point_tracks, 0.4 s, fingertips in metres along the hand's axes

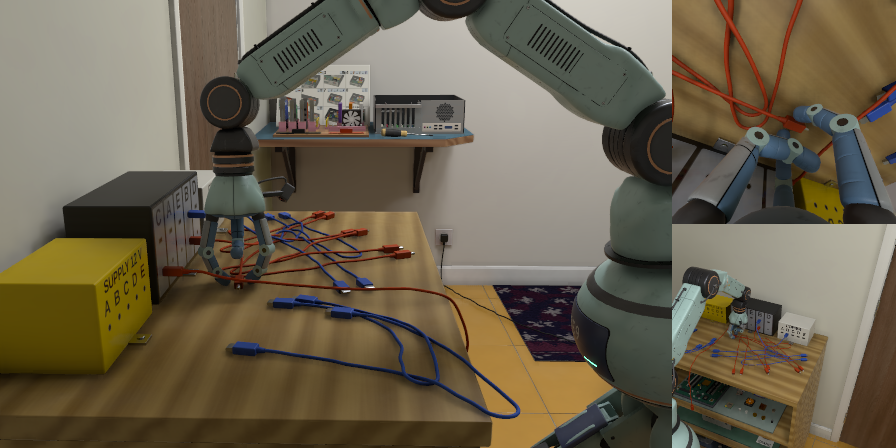R -146 74 967, 2 99 16, 11 16 -98, 31, tips 0 28 102, 18 11 146, -19 10 146. Base. Camera 1160, -1 -96 -26
0: (233.9, 193.0, 0.948)
1: (238.2, 268.8, 0.992)
2: (236.9, 276.8, 0.942)
3 thumb: (0.000, 0.028, 0.102)
4 index: (0.018, 0.011, 0.146)
5 middle: (-0.019, 0.010, 0.146)
base: (0.000, 0.000, 0.000)

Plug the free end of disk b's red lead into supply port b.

0: (233.8, 192.8, 0.948)
1: (237.9, 269.9, 0.984)
2: (237.1, 275.3, 0.950)
4 index: (0.003, 0.002, 0.140)
5 middle: (-0.004, 0.002, 0.140)
